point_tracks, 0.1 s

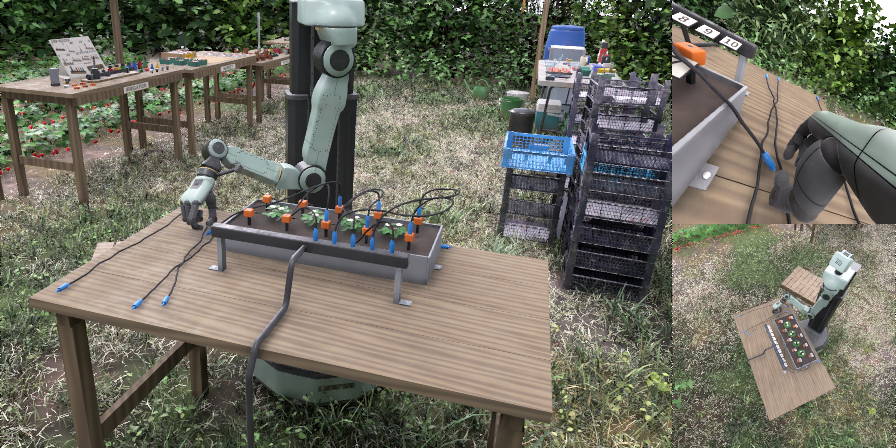R -415 16 1849, 9 97 23, -47 24 -85, 10, tips 23 36 129, 24 77 131, 8 52 89, -13 49 79. Base. Camera 1507, 3 -93 -38
0: (197.8, 190.6, 1.821)
1: (206.3, 226.9, 1.862)
2: (200.1, 229.2, 1.836)
3: (0.023, 0.036, 0.129)
4: (0.024, 0.077, 0.131)
5: (0.008, 0.052, 0.089)
6: (-0.013, 0.049, 0.079)
base: (0.000, 0.000, 0.000)

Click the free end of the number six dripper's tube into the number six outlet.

0: (202.0, 193.5, 1.815)
1: (210.3, 229.7, 1.857)
2: (204.2, 232.2, 1.832)
3: (0.023, 0.036, 0.128)
4: (0.024, 0.076, 0.131)
5: (0.007, 0.052, 0.089)
